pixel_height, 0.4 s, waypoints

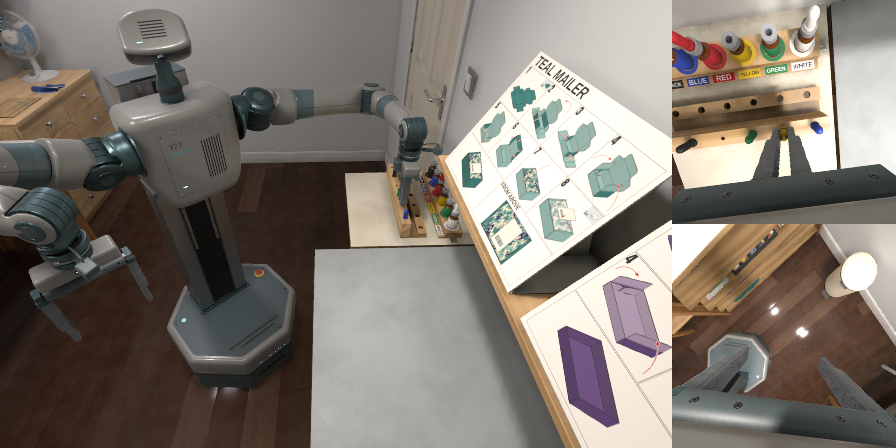R -456 620 429, 0 100 0, -73 0 -68, 128. L 228 759 984, 0 100 0, 3 0 -100, 14. Base. Camera 856, 0 66 75, 100 0 0

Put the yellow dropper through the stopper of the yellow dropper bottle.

R112312235500500500500 L407183158501500500498 B500500500
